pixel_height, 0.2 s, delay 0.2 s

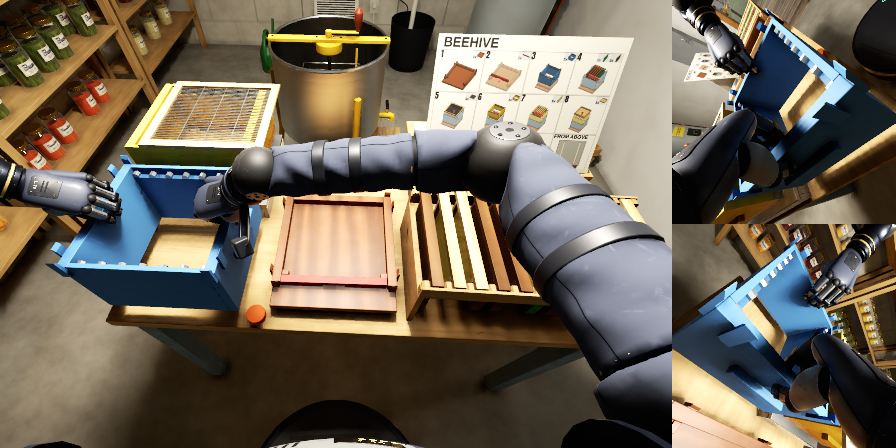R -208 504 374, 2 94 34, -100 1 4, 5, tips 16 33 124, 16 61 125, 6 45 63, -10 43 56, -22 41 51. L -469 507 386, 1 94 34, -100 0 4, 15, tips 16 -33 124, 22 -63 125, 5 -63 125, -13 -63 122, -28 -59 109. Base. Camera 701, 0 81 59, 100 0 0

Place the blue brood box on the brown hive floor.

R252209237500500500495t503531486i505469484m500500500r500500500l501500500 L116204236500500500485t502470487i499515494m500509496r500505498l500500500 B500500500
